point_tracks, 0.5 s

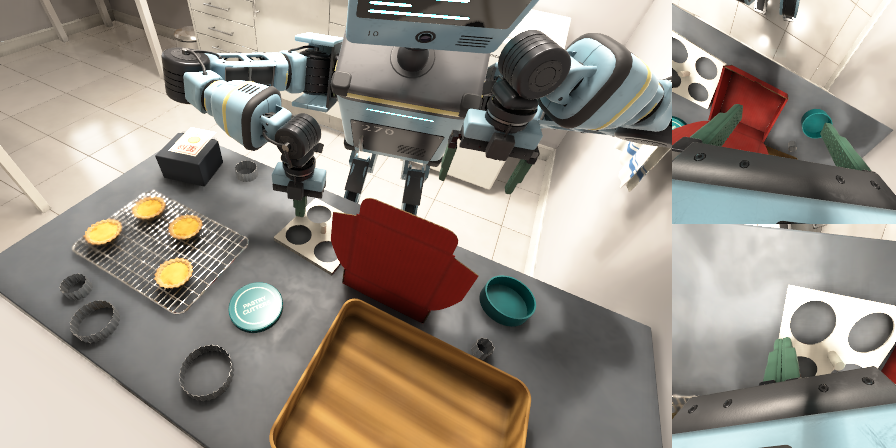R -86 -32 820, -6 67 74, 98 18 -8, 0. L 258 -82 625, -6 66 75, 97 22 -11, 110. Base. Camera 628, 6 -66 -75
0: (298.4, 170.8, 0.731)
1: (295.5, 208.9, 0.821)
2: (303.5, 210.4, 0.819)
10: (503.8, 120.4, 0.535)
11: (512.0, 185.6, 0.617)
12: (440.1, 171.2, 0.632)
base: (0.000, 0.000, 0.000)

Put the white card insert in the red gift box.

0: (318.0, 164.9, 0.671)
1: (303.0, 205.3, 0.762)
2: (330.9, 209.7, 0.758)
